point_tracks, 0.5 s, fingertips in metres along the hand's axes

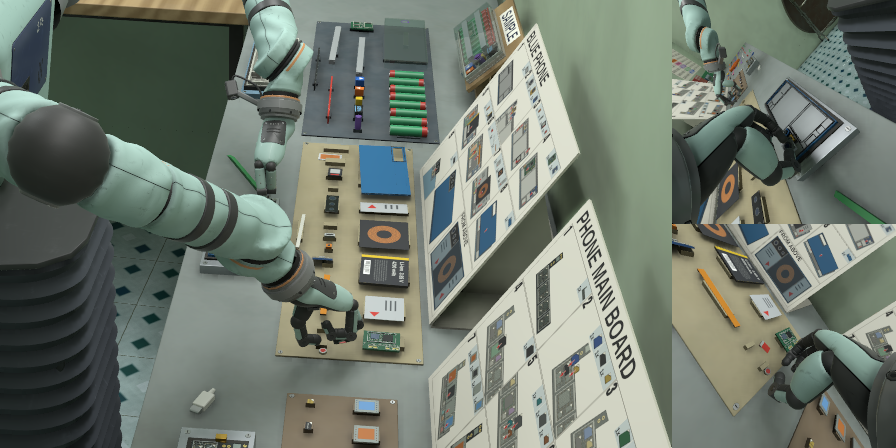R -12 149 1369, -5 85 52, 97 -7 22, 5, tips 15 27 90, 15 53 91, 5 37 62. L -103 -41 1651, -5 86 51, 4 -51 86, 5, tips 15 -26 90, 16 -50 91, 5 -37 53. Base. Camera 853, 5 -86 -52
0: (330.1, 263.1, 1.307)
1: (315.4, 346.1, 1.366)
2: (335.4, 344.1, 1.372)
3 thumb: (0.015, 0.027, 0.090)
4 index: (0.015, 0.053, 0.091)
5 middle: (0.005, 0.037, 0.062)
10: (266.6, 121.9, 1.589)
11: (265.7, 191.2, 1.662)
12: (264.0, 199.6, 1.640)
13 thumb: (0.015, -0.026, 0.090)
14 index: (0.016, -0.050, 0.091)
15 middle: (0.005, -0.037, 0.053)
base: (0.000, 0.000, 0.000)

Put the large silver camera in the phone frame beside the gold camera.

0: (328.8, 264.5, 1.314)
1: (314.3, 347.0, 1.374)
2: (334.1, 345.0, 1.379)
4 index: (0.014, 0.052, 0.091)
10: (270.9, 127.0, 1.593)
11: (263.9, 196.8, 1.662)
12: (262.8, 203.4, 1.645)
13 thumb: (0.016, -0.031, 0.088)
14 index: (0.016, -0.046, 0.089)
15 middle: (0.005, -0.037, 0.054)
